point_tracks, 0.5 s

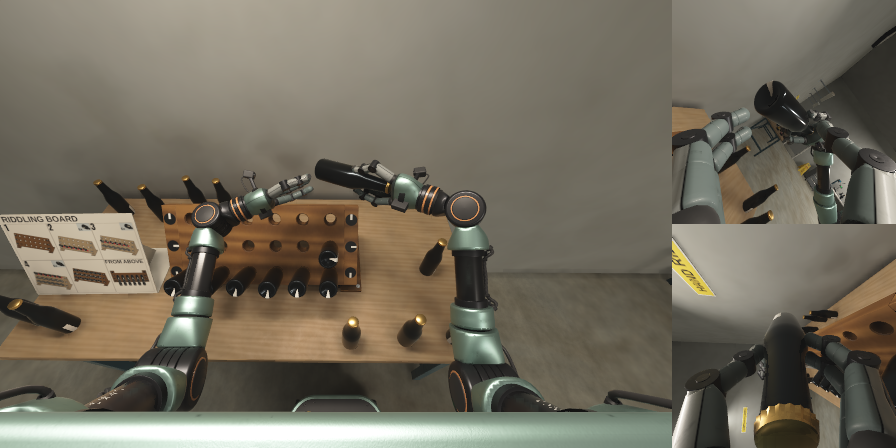R 57 -105 594, -82 -34 46, 21 56 80, 41, tips 0 -29 145, 12 29 147, -12 29 146. L -76 -101 617, 91 -40 10, 10 -4 -99, 73, tips 0 46 145, 12 -45 146, -12 -45 147. Base. Head 0 52. Camera 862, 0 -62 -78
0: (407.6, 192.8, 0.539)
1: (357.2, 168.7, 0.569)
2: (360.7, 187.0, 0.618)
3: (0.000, -0.029, 0.145)
4: (0.012, 0.029, 0.147)
5: (-0.012, 0.029, 0.146)
10: (257.9, 200.9, 0.605)
11: (303.6, 177.7, 0.571)
12: (304.6, 185.3, 0.664)
13: (0.000, 0.046, 0.145)
14: (0.012, -0.045, 0.146)
15: (-0.012, -0.045, 0.147)
base: (0.000, 0.000, 0.000)
head: (0.000, 0.900)

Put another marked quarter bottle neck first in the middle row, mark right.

0: (400.2, 184.0, 0.526)
1: (355.6, 148.9, 0.545)
2: (349.3, 167.7, 0.574)
3: (0.000, 0.002, 0.132)
4: (0.012, 0.003, 0.138)
5: (-0.012, 0.004, 0.138)
10: (262.4, 188.1, 0.581)
11: (301.8, 151.9, 0.534)
12: (312.2, 170.5, 0.624)
14: (0.012, -0.046, 0.147)
head: (-0.002, 0.900)
